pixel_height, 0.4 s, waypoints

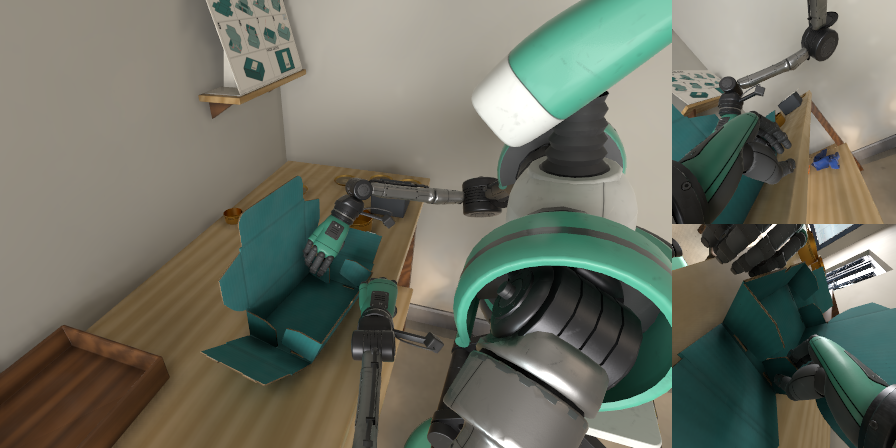R -49 593 753, -38 91 16, -35 2 -94, 0, tips 18 44 123, 21 57 126, 5 52 124, -12 47 121, -22 50 108. L 103 597 630, 10 79 60, -14 61 -78, 15, tips 15 -32 124, 21 -62 125, 4 -62 125, -12 -63 122, -26 -64 109. Base. Camera 628, -1 52 85, 100 1 0

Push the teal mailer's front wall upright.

R319271022501501497500t503535478i498475488m500492496r501497498l495502501 L375294045500500500501t500500500i500499500m500500500r500500500l497499501 B500500500
